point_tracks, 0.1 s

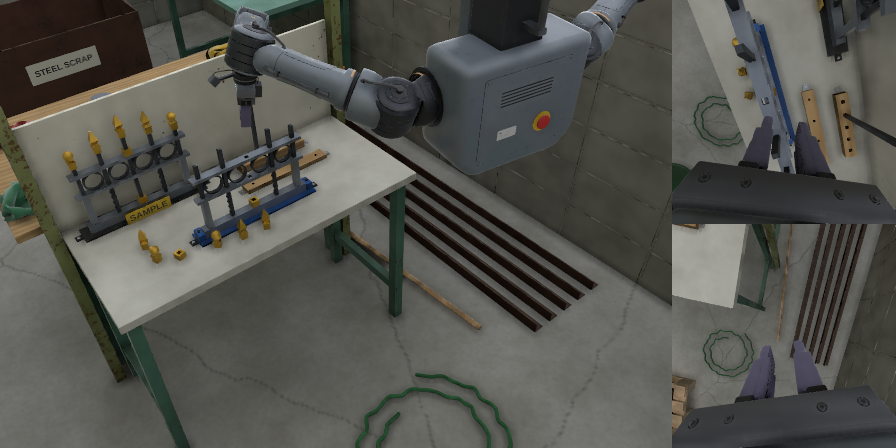R 471 -539 1916, -17 64 75, 51 -59 63, 27. L -262 -302 1783, -9 77 64, -18 -64 75, 30. Base. Camera 1260, -5 -75 -66
0: (501.3, 14.9, 1.826)
1: (484.2, 52.6, 1.901)
2: (489.5, 46.4, 1.930)
10: (244.1, 80.5, 1.706)
11: (243.7, 114.0, 1.801)
12: (245.0, 122.9, 1.764)
base: (0.000, 0.000, 0.000)

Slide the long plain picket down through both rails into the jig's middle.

0: (501.3, 14.8, 1.826)
1: (484.2, 52.6, 1.901)
2: (489.6, 46.4, 1.930)
10: (247.1, 69.6, 1.710)
11: (246.0, 102.9, 1.806)
12: (244.8, 111.8, 1.769)
